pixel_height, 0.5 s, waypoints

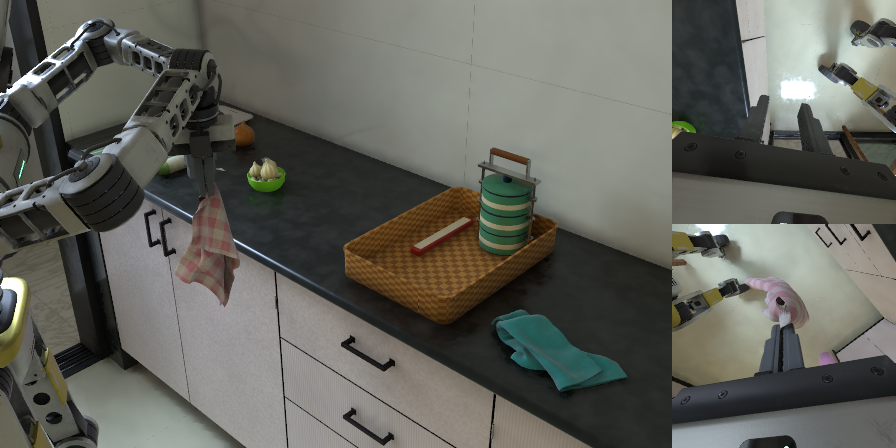R -233 594 1208, 0 100 0, 99 -1 14, 2. L -302 708 1528, 0 100 1, -84 0 -54, 36. Base. Camera 962, -1 48 87, 100 2 0

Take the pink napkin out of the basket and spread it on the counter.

R207187367500500500502 L201168253500500500500 B615514648
